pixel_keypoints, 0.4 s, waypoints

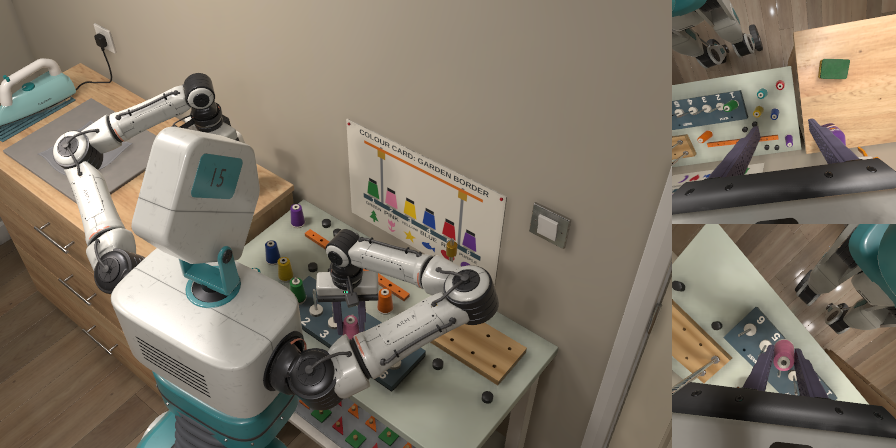R 34 233 1758, 6 71 70, -100 3 6, 37. L -266 -118 1884, 11 66 75, -74 -44 50, 90. Base. Camera 1554, -6 -71 -70

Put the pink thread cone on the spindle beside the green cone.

R474529552482580551473582549 L378371500374412500405440500
